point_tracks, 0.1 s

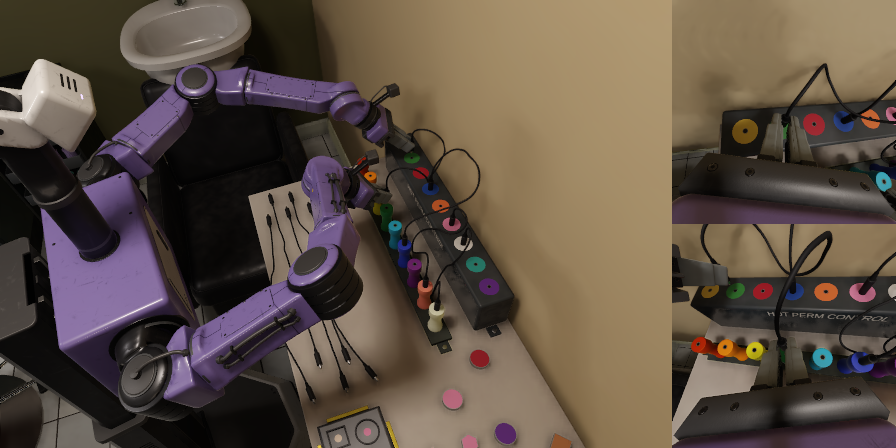R 111 -68 1171, 67 12 73, 52 62 -58, 11. L 180 -203 1249, 77 39 50, 3 77 -64, 10. Base. Camera 1006, -10 -63 -77
0: (349.0, 185.4, 1.083)
1: (378.1, 190.4, 1.180)
2: (385.8, 198.1, 1.162)
10: (371.3, 119.3, 1.189)
11: (406.9, 146.7, 1.240)
12: (405.5, 138.8, 1.259)
base: (0.000, 0.000, 0.000)

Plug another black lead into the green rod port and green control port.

0: (348.2, 189.0, 1.092)
1: (378.6, 195.1, 1.185)
2: (383.4, 200.0, 1.174)
10: (371.9, 122.4, 1.196)
11: (407.0, 148.2, 1.250)
12: (406.0, 143.0, 1.263)
